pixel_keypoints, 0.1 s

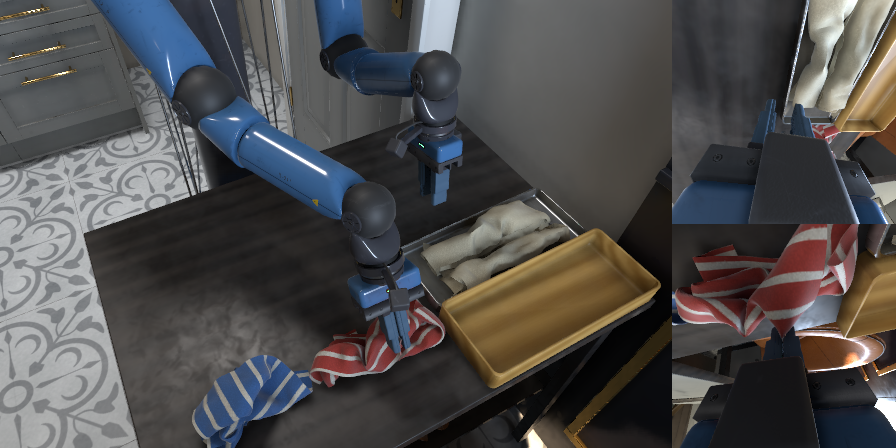R 94 176 787, 23 87 43, 90 -36 23, 6. L 177 -58 943, 10 78 62, 45 52 -72, 24. Base. Camera 790, -1 -65 -76

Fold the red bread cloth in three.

R542554480548662479567650480 L597365500 B500500500
